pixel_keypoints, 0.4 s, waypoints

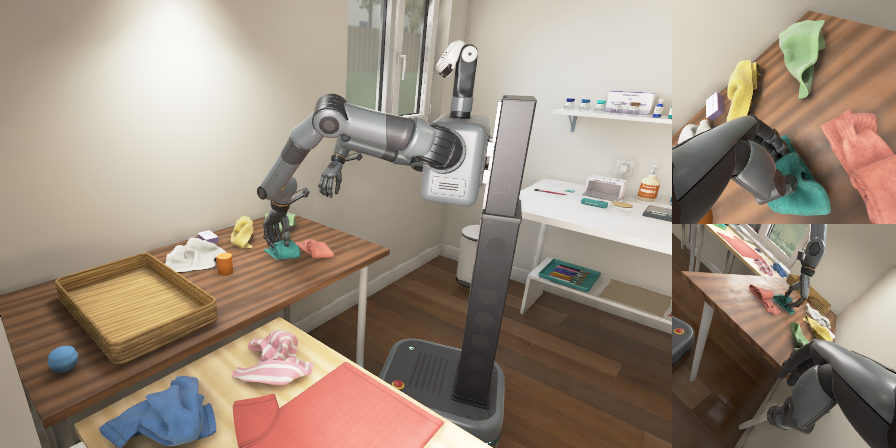R -13 -140 1864, -2 94 35, -56 28 -78, 40, tips 17 18 124, 26 76 124, 6 75 125, -15 75 121. L -187 66 1479, 22 97 12, 68 -7 -73, 22, tips 16 -28 124, 25 -66 124, 6 -66 124, -14 -66 121. Base. Camera 1378, 2 -93 -36

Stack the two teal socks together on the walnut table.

R496412500t500500500i500500500m500500500r500500500 L442476484450527500441521503t500505500i500496500m500496500r500495500
